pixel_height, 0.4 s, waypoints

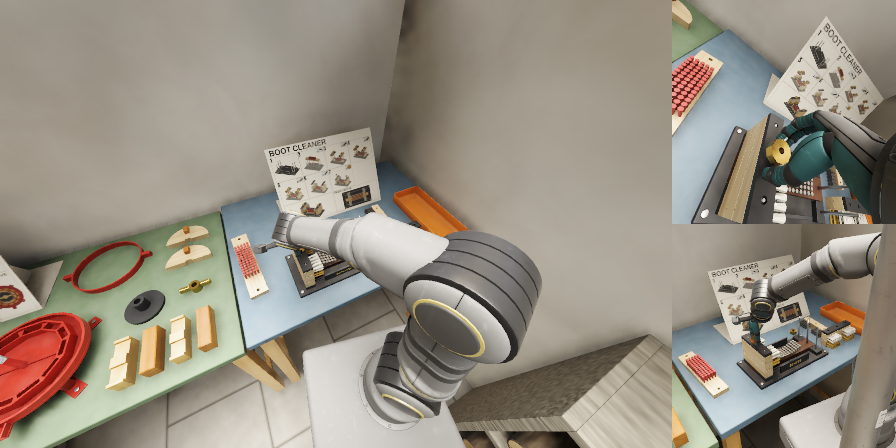R -105 517 384, 0 100 -3, -6 3 100, 37, tips 12 14 105, 20 64 105, 5 64 105. Base. Camera 658, 0 74 68, 100 0 0

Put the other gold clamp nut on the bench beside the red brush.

R298246142502619499483t500509500i500491500m500491500 B500500500
